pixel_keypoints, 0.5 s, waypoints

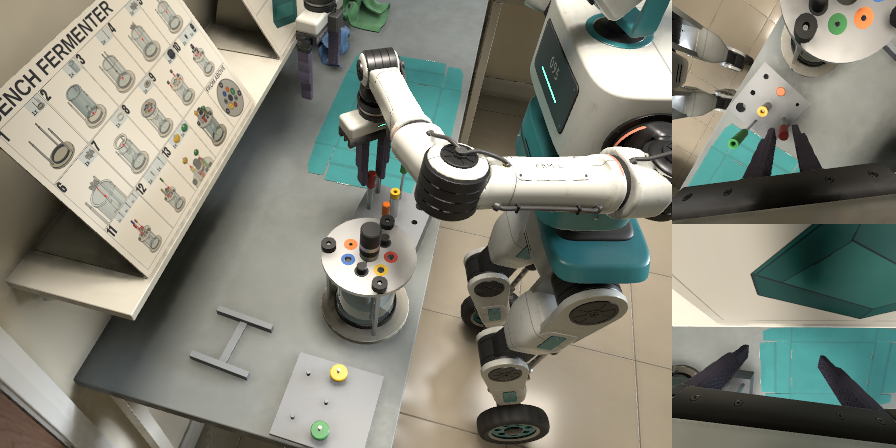R -33 -330 1226, -1 64 77, 41 -70 58, 128. L 73 -101 1133, 0 63 78, -89 35 -28, 30. Base. Camera 973, 0 -63 -77

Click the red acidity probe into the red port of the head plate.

R483204500 L537354494528424497540419492 B500500500
